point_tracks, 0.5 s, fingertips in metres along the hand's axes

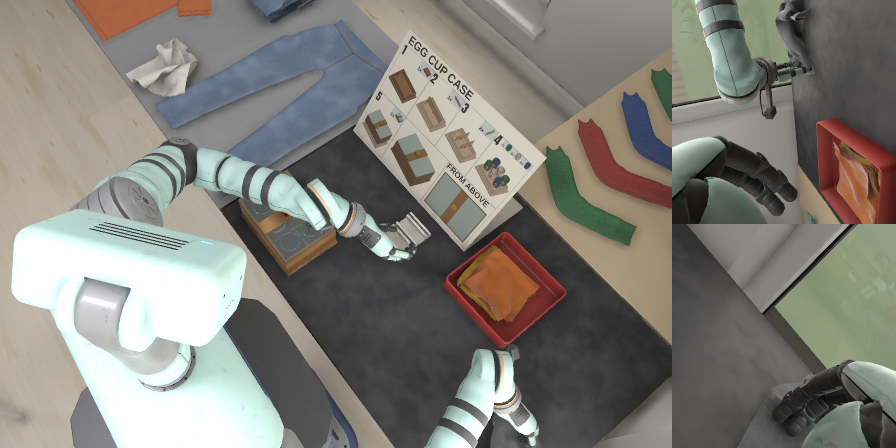R 356 400 1149, 3 45 89, 66 66 -36, 43, tips 12 12 104, 18 68 105, 3 67 105. L 126 29 1123, 65 -10 76, -55 -75 37, 37, tips 13 -15 104, 18 -64 105, 3 -64 105. Base. Camera 1228, 0 -43 -90
0: (529.1, 413.5, 1.042)
1: (500.9, 410.6, 1.161)
2: (525.1, 435.3, 1.138)
3 thumb: (0.012, 0.012, 0.104)
4 index: (0.018, 0.068, 0.105)
5 middle: (0.003, 0.067, 0.105)
10: (361.6, 245.8, 1.032)
11: (390.7, 227.0, 1.133)
12: (407.8, 249.2, 1.112)
13 thumb: (0.013, -0.015, 0.104)
14 index: (0.018, -0.064, 0.105)
15 middle: (0.003, -0.064, 0.105)
base: (0.000, 0.000, 0.000)

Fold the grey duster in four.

0: (528.2, 414.2, 1.047)
1: (501.2, 412.2, 1.165)
2: (523.3, 434.7, 1.144)
3 thumb: (0.013, 0.017, 0.104)
4 index: (0.018, 0.064, 0.105)
5 middle: (0.003, 0.065, 0.105)
10: (361.6, 245.8, 1.032)
11: (390.7, 226.9, 1.133)
12: (407.8, 249.2, 1.112)
13 thumb: (0.013, -0.014, 0.104)
